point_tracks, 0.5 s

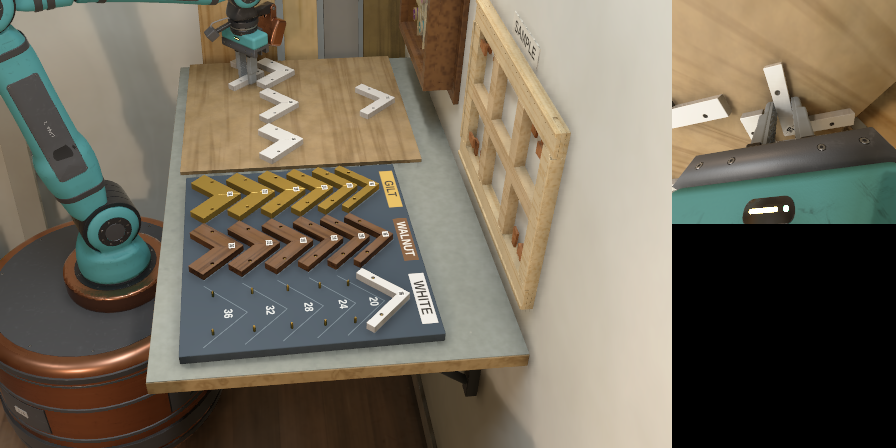R -212 -354 1919, 0 78 62, -75 -41 52, 22. Camera 946, 0 -78 -62
0: (243.0, 28.5, 1.845)
1: (252.7, 78.0, 1.909)
2: (240.6, 72.5, 1.930)

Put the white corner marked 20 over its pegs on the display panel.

0: (242.4, 20.0, 1.830)
1: (249.0, 68.7, 1.900)
2: (243.1, 66.1, 1.910)
